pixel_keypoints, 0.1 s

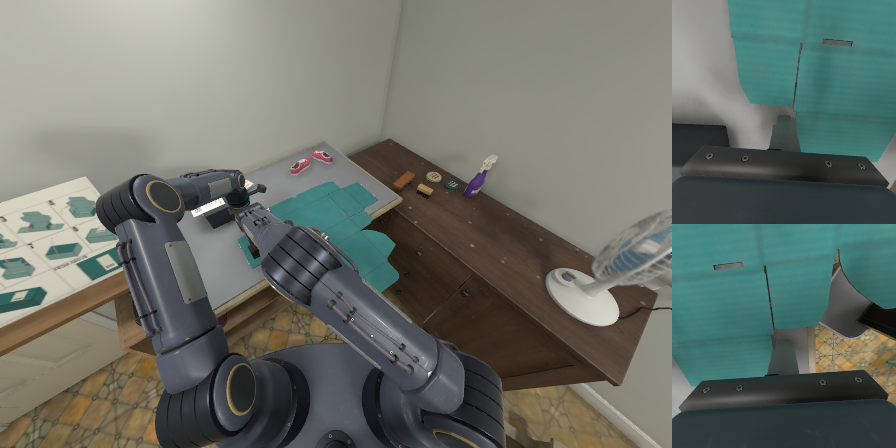R -218 127 758, 0 64 77, 57 63 -52, 0. L -323 11 855, 0 63 77, 57 63 -52, 0. Base. Head 0 50. Camera 1587, 0 -64 -77

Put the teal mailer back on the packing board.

R425521506433547508436557501 L406472495417507496415502496 B500500500
